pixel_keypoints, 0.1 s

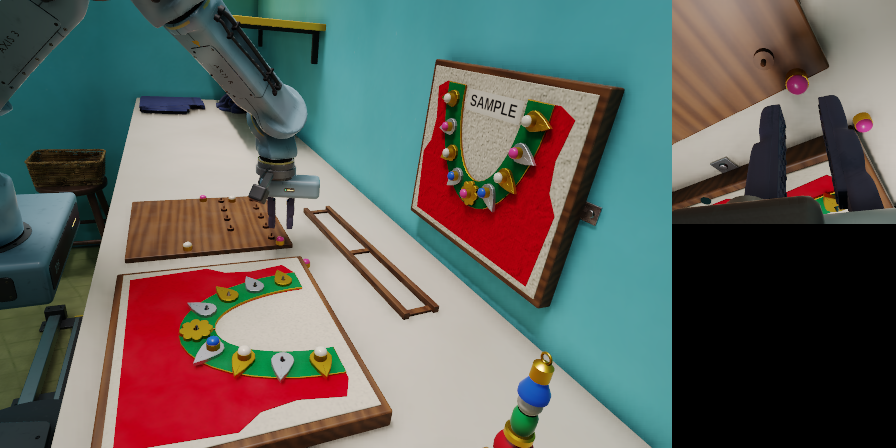R -112 -6 793, -7 91 41, 100 4 7, 20. Base. Camera 385, 8 -91 -41

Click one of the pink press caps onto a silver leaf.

R441412507429503507450505507 B500500500
